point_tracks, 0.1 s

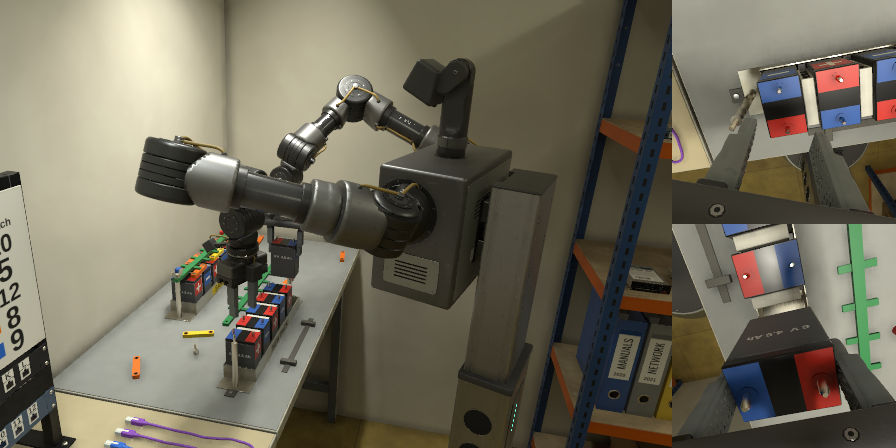R -142 71 1449, -5 94 34, -98 -11 18, 70. L -208 185 1158, -5 94 34, 58 -25 78, 46. Base. Camera 749, 5 -94 -33
0: (284.9, 207.7, 1.408)
1: (299.8, 250.3, 1.441)
2: (269.0, 246.4, 1.457)
10: (241.7, 256.3, 1.117)
11: (252.5, 300.2, 1.183)
12: (231.4, 311.1, 1.132)
base: (0.000, 0.000, 0.000)

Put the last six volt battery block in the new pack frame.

0: (285.0, 207.2, 1.406)
1: (297.7, 249.5, 1.440)
2: (271.1, 246.1, 1.454)
10: (241.8, 256.4, 1.117)
11: (252.7, 300.2, 1.183)
12: (231.5, 311.1, 1.132)
